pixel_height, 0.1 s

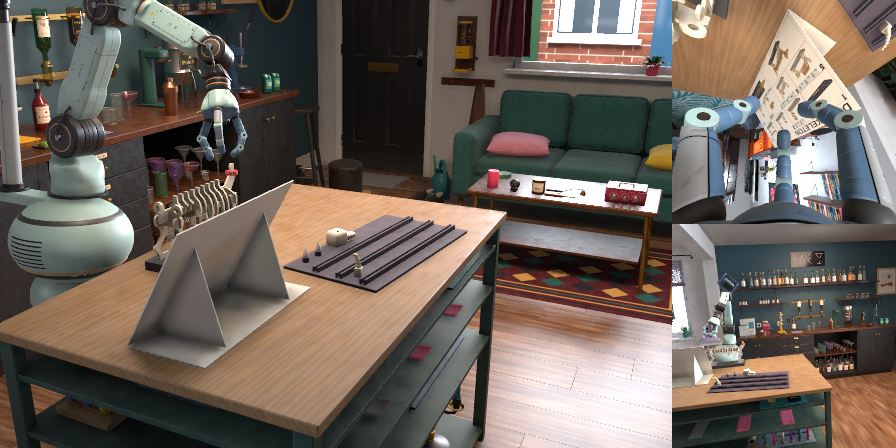R -272 366 1635, 10 86 -50, 86 -33 -39, 45, tips 0 -39 147, 23 13 146, -23 13 146. Base. Camera 683, 0 32 95, 100 0 0

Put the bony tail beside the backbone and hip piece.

R227150317499514486501t500500500i500499500m499500500
